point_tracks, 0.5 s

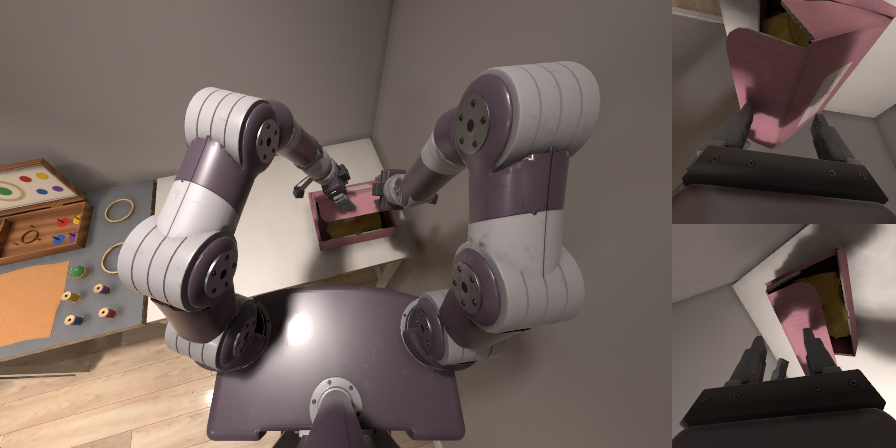R 125 -94 736, -13 -12 98, -4 99 11, 52. L 31 -87 772, 44 33 84, -23 -86 46, 81. Base. Head 0 62. Camera 1647, 0 -47 -88
0: (394.8, 188.9, 0.618)
1: (380.2, 176.3, 0.732)
2: (378.8, 202.3, 0.740)
10: (326.4, 173.8, 0.671)
11: (341.3, 180.1, 0.795)
12: (349.9, 207.8, 0.749)
base: (0.000, 0.000, 0.000)
head: (-0.002, 1.081)

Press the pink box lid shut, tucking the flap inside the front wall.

0: (386.9, 190.8, 0.639)
1: (371.3, 179.0, 0.753)
2: (375.3, 203.9, 0.762)
10: (326.4, 173.9, 0.672)
11: (341.3, 180.1, 0.795)
12: (349.8, 207.7, 0.750)
